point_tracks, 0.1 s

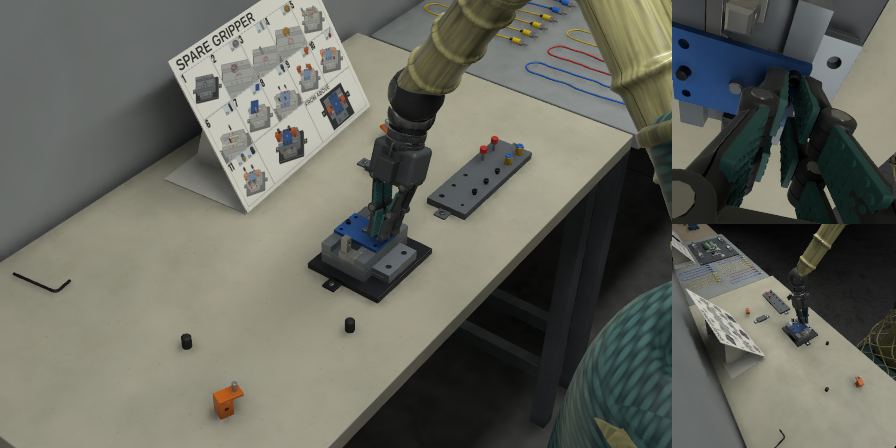R 80 3 1716, -19 89 42, 79 40 -47, 8. Base. Camera 1164, 0 -78 -63
0: (399.7, 157.6, 1.665)
1: (376.9, 221.2, 1.722)
2: (390.6, 228.0, 1.709)
base: (0.000, 0.000, 0.000)

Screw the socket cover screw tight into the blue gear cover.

0: (403.0, 160.3, 1.660)
1: (378.1, 219.0, 1.727)
2: (383.5, 226.0, 1.713)
